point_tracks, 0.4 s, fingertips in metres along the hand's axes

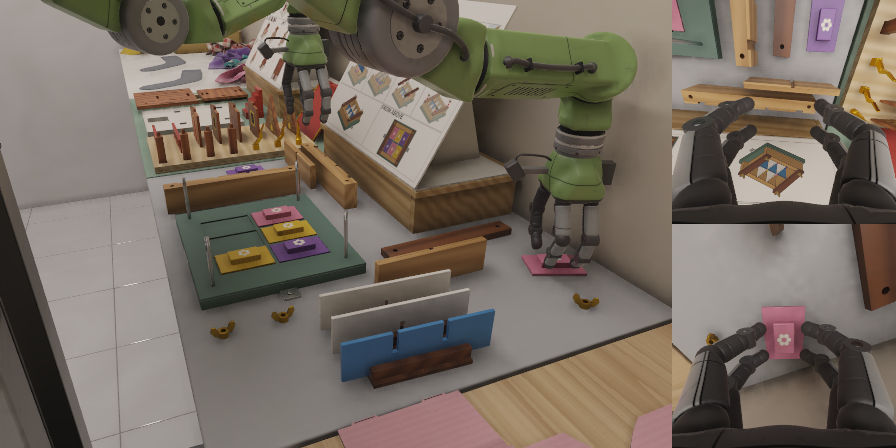R 320 37 755, 1 89 45, 1 -45 89, 38, tips 18 -27 147, 18 27 147, -18 27 147, -18 -27 147. L -59 -224 1038, 1 89 45, -43 -41 80, 66, tips 18 41 147, 18 -41 146, -18 -42 147, -18 41 146. Base. Camera 407, -1 -89 -45
0: (571.5, 170.8, 0.702)
1: (562.9, 258.6, 0.730)
2: (548.4, 239.1, 0.781)
3 thumb: (0.018, -0.027, 0.147)
4 index: (0.018, 0.027, 0.147)
5 middle: (-0.018, 0.027, 0.147)
6 ring: (-0.018, -0.027, 0.147)
10: (303.4, 47.9, 0.984)
11: (297.3, 105.8, 1.073)
12: (314.0, 115.9, 1.004)
13 thumb: (0.018, 0.041, 0.147)
14 index: (0.018, -0.041, 0.146)
15 middle: (-0.018, -0.042, 0.147)
16 ring: (-0.018, 0.041, 0.146)
base: (0.000, 0.000, 0.000)

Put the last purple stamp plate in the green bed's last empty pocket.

0: (570.0, 179.1, 0.707)
1: (560.0, 263.4, 0.741)
2: (549.1, 248.1, 0.781)
3 thumb: (0.018, -0.019, 0.144)
4 index: (0.018, 0.017, 0.144)
5 middle: (-0.018, 0.016, 0.144)
6 ring: (-0.018, -0.016, 0.144)
10: (303.4, 48.0, 0.984)
11: (297.4, 105.9, 1.073)
12: (314.1, 116.0, 1.004)
16 ring: (-0.018, 0.042, 0.147)
